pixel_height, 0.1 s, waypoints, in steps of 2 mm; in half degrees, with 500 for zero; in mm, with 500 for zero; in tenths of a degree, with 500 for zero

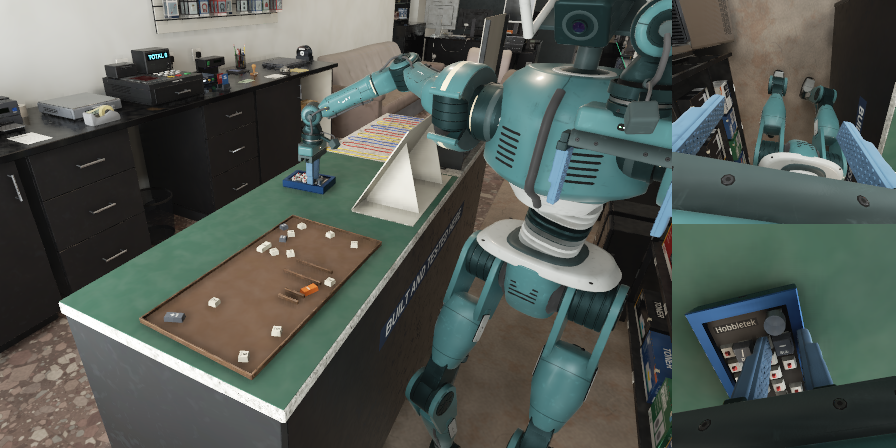R -62 547 1317, 0 100 0, -39 0 -92, 26. L 340 238 495, 0 100 0, -72 0 70, 110. Base. Camera 1440, 1 48 88, 100 -2 0

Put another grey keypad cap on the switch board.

R312178446500500499495 L602207601 B500500500
